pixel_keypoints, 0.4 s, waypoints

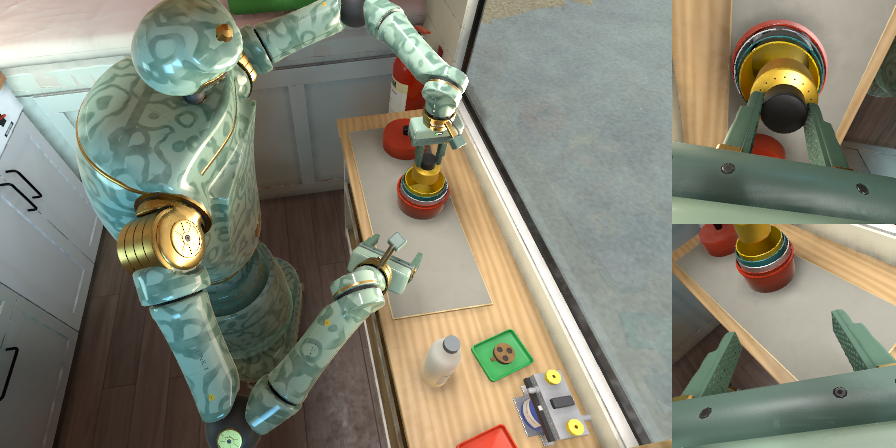R 125 53 832, 43 -31 85, 87 39 -30, 86. L 227 -158 985, 3 58 82, -99 11 -5, 39. Base. Camera 901, -3 -57 -82

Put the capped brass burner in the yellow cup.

R539572501536521500582552500 L600346506582405505601400505 B500500500
